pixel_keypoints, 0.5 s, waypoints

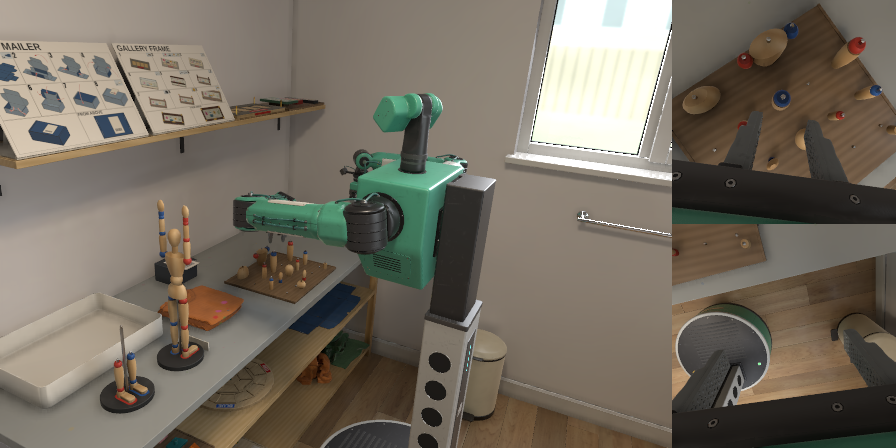R 94 -60 2074, -6 94 34, 48 -27 84, 110. L -235 60 2010, -21 65 73, 94 -7 34, 41. Base. Camera 927, 6 -94 -34

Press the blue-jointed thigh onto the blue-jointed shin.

R524435500515483500529471500 L443510515447538515432540515 B500500500
